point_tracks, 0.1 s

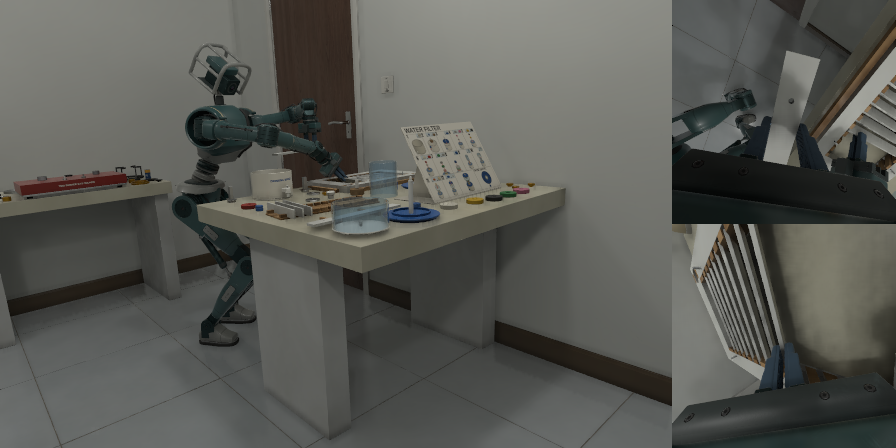R 37 -218 2219, 63 57 53, -51 82 -27, 5. L -126 -384 2361, 6 97 22, 82 8 -56, 35. Base. Camera 1055, -6 -97 -22
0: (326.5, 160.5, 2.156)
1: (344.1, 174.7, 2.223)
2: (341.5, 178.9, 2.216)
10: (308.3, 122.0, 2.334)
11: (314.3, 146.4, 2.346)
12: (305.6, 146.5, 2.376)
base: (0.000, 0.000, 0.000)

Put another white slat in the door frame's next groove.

0: (327.3, 161.5, 2.159)
1: (345.6, 174.4, 2.228)
2: (341.4, 181.0, 2.217)
10: (308.3, 121.9, 2.334)
11: (311.5, 146.3, 2.355)
12: (308.4, 146.3, 2.366)
